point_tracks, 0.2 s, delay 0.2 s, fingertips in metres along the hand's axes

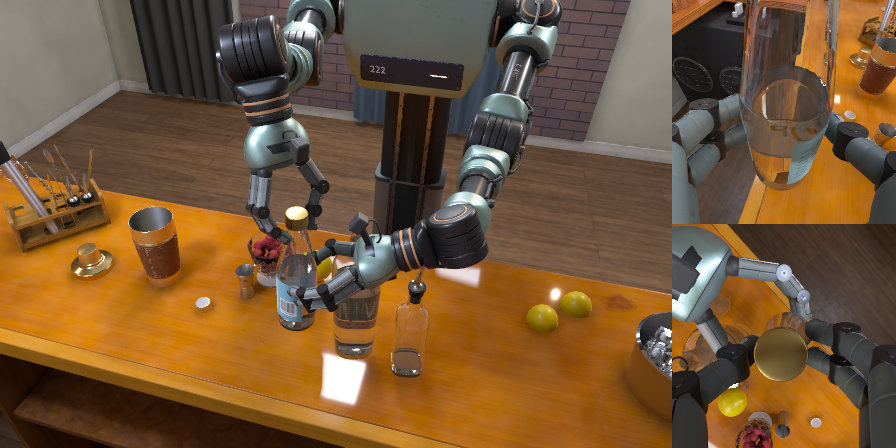R -55 2 723, 19 91 36, -83 35 -45, 29, tips 0 -23 146, 12 23 147, -12 23 147. L -49 82 783, -92 28 27, 5 -60 80, 51, tips 0 35 145, 12 -34 146, -12 -32 146. Camera 815, 1 -79 -61
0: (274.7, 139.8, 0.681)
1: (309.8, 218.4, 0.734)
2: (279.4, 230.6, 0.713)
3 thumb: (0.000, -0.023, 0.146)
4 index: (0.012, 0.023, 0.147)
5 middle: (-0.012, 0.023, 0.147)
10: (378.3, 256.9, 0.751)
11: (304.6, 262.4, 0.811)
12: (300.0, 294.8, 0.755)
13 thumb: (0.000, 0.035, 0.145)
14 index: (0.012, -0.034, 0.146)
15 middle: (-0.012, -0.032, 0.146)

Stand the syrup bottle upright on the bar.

0: (275.2, 139.4, 0.681)
1: (303.9, 220.4, 0.730)
2: (286.5, 227.5, 0.717)
3 thumb: (0.000, -0.013, 0.144)
4 index: (0.012, 0.015, 0.146)
5 middle: (-0.012, 0.014, 0.145)
10: (378.9, 256.0, 0.751)
11: (304.6, 264.6, 0.805)
12: (301.0, 290.3, 0.760)
13 thumb: (0.000, 0.009, 0.138)
14 index: (0.012, -0.012, 0.139)
15 middle: (-0.012, -0.014, 0.142)
